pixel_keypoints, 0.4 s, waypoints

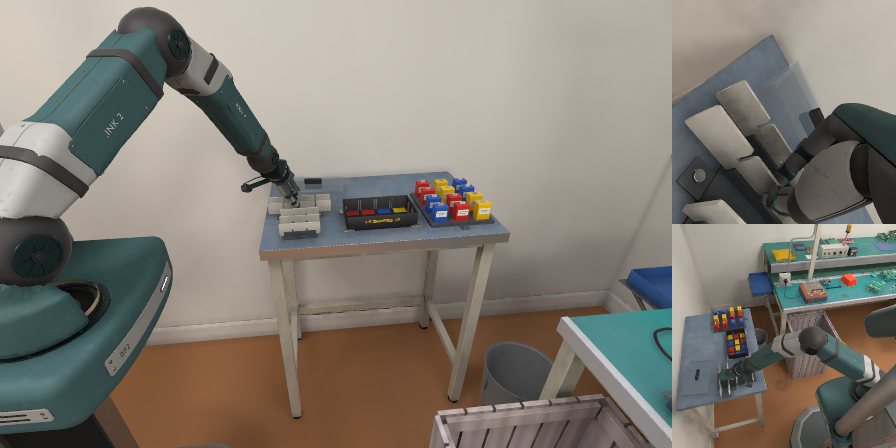R -122 -64 1058, 37 76 53, -3 -56 83, 0, tips 15 40 124, 16 54 125, 6 44 73. Base. Camera 497, -3 -87 -49

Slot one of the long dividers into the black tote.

R441412493458466490460458498t501506498i501495498m500500496 B500500500
